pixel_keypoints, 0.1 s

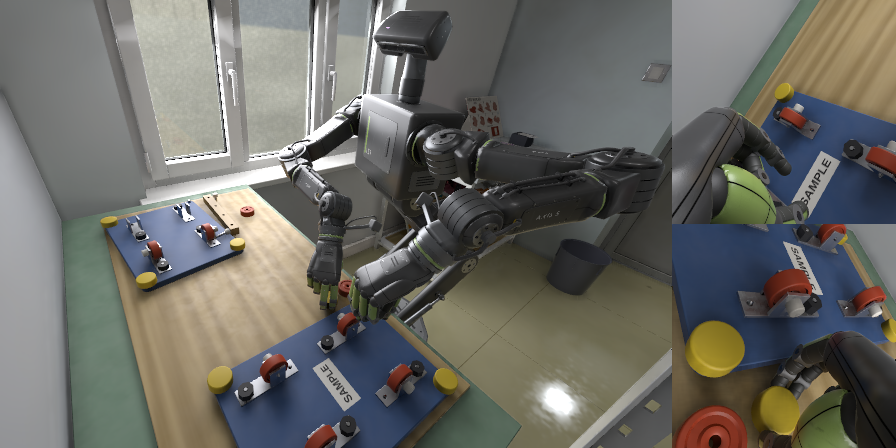R -16 179 743, -9 85 52, -12 51 -85, 34, tips 15 22 124, 24 71 125, 5 70 125, -10 40 60, -21 40 55. L 61 150 511, -8 85 52, 99 0 16, 14, tips 15 -26 124, 15 -67 125, 6 -44 74, -9 -40 66, -21 -39 59. Base. Camera 565, 8 -85 -52

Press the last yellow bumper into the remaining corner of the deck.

R497549498494598489492614507t503530490i498485496m501484495r500501498l500500499 L546547500546631501524632499t500500500i500500500m500500500r500500500l500500501 B500500500
